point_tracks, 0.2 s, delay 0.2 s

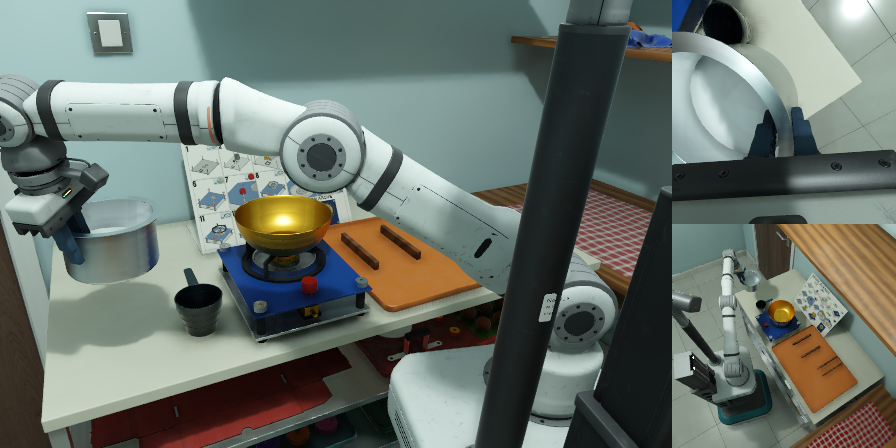R -378 39 723, 4 78 63, -22 62 -75, 15. Base. Camera 585, 3 -91 -42
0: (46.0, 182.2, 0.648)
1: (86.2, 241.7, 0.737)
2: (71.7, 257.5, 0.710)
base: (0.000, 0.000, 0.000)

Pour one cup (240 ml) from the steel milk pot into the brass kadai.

0: (84.8, 154.9, 0.662)
1: (122.5, 219.9, 0.744)
2: (112.9, 227.9, 0.730)
